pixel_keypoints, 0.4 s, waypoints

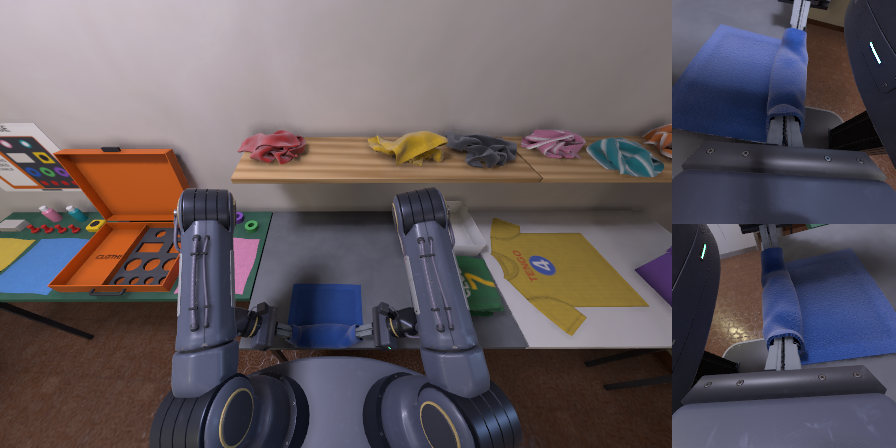R 63 338 692, -79 41 46, 6 -68 73, 3. L -131 338 693, 79 41 46, 7 68 -73, 3. Base. Head 0 48. Camera 772, 0 -67 -74

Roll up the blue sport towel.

R554650500519671492519653508 L420649500457669496457653505 B500500500 E501500
